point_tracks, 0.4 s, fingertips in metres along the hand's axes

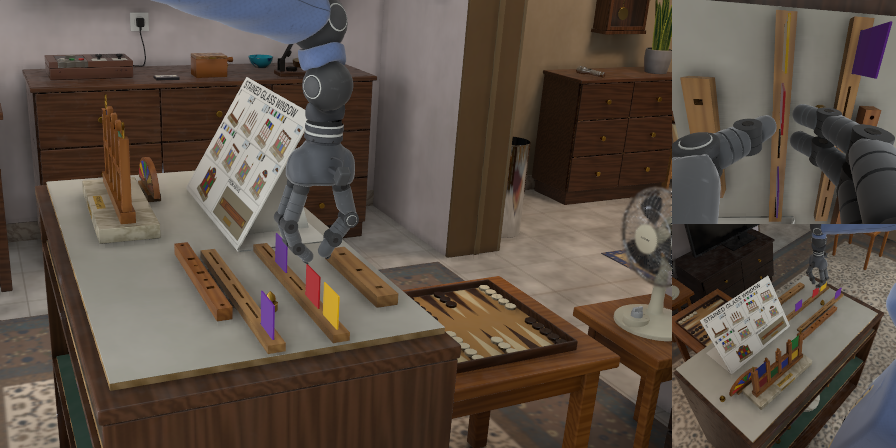R -35 37 1337, -9 94 33, -92 5 -39, 15, tips 0 -19 176, 15 18 178, -15 18 178. Base. Camera 610, 4 -94 -34
0: (319.3, 174.7, 1.298)
1: (323.3, 244.9, 1.344)
2: (303.5, 246.2, 1.330)
3 thumb: (0.000, -0.019, 0.176)
4 index: (0.015, 0.018, 0.178)
5 middle: (-0.015, 0.018, 0.178)
base: (0.000, 0.000, 0.000)

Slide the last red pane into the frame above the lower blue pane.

0: (319.2, 178.1, 1.299)
1: (323.6, 248.2, 1.344)
2: (303.8, 249.7, 1.331)
